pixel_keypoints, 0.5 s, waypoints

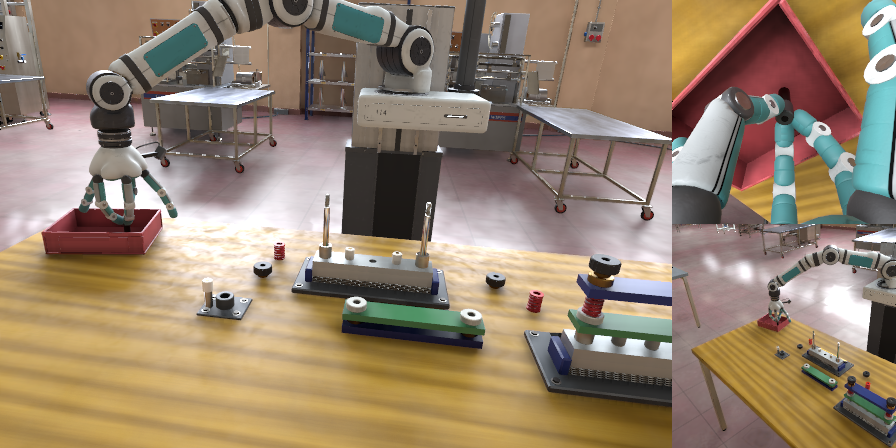R -438 -17 959, -5 93 37, 3 37 -93, 10, tips 0 -13 146, 89 -29 145, 8 11 147, -7 11 146, -99 -32 141. Camera 411, 4 -93 -37

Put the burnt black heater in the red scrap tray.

R283403500294482503286492497t500498500i500500500m501502500r500501500l500500500
